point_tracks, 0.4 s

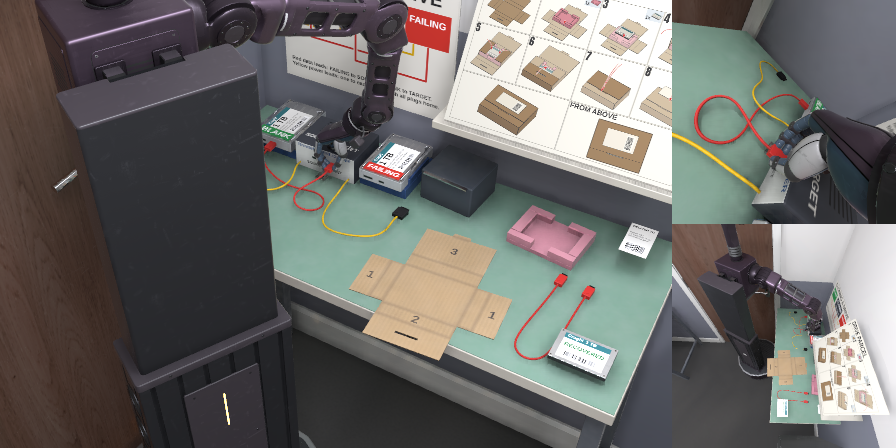R -9 -126 1798, 1 75 66, -89 -30 35, 10, tips 16 31 103, 20 54 105, 6 53 105, -8 36 47, -19 35 43. Base. Camera 1138, -1 -75 -66
0: (330.2, 117.0, 1.719)
1: (337.1, 165.8, 1.793)
2: (324.5, 161.9, 1.804)
3: (0.016, 0.031, 0.103)
4: (0.020, 0.054, 0.105)
5: (0.006, 0.053, 0.105)
6: (-0.008, 0.036, 0.047)
7: (-0.019, 0.035, 0.043)
base: (0.000, 0.000, 0.000)

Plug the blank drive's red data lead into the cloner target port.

0: (329.2, 118.0, 1.717)
1: (333.9, 166.2, 1.793)
2: (325.7, 163.5, 1.800)
3: (0.013, 0.041, 0.099)
4: (0.019, 0.048, 0.104)
5: (0.005, 0.047, 0.103)
7: (-0.018, 0.035, 0.043)
